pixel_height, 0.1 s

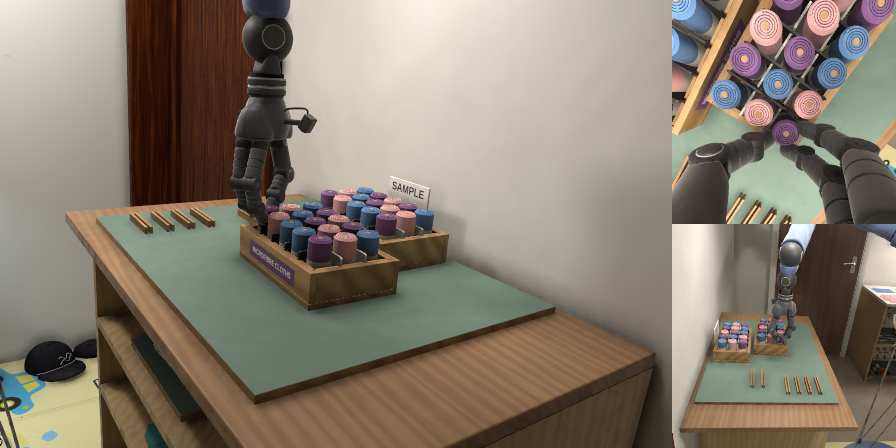R -99 240 896, 2 100 -3, -46 -2 -89, 16, tips 0 -23 176, 15 26 178, -15 5 176. Base. Camera 339, 2 28 96, 100 -8 0

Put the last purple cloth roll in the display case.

R263207098500500500502t500498500i500501500m500502500 B500500500
